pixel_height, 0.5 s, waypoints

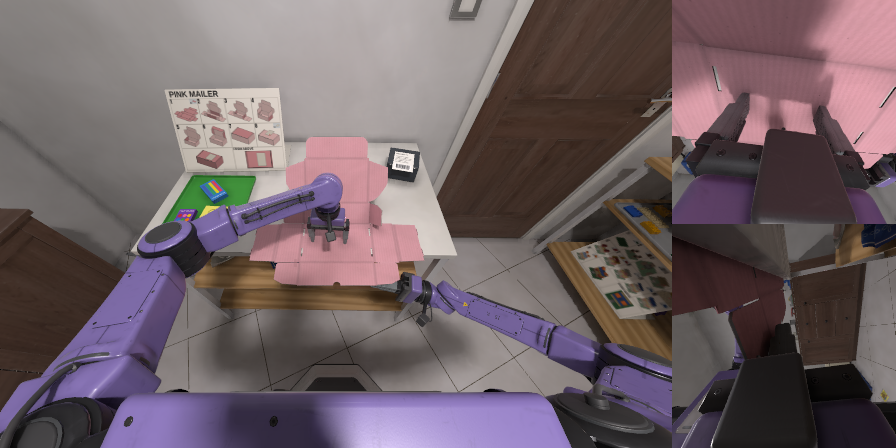R 115 629 273, -98 -6 19, -6 100 1, 0. L -23 595 410, 0 100 1, 100 0 -8, 93. Base. Head 0 52. Camera 609, 0 79 62, 100 0 0

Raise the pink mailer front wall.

R376276016500500500501 L327239004499501500501 B500500499
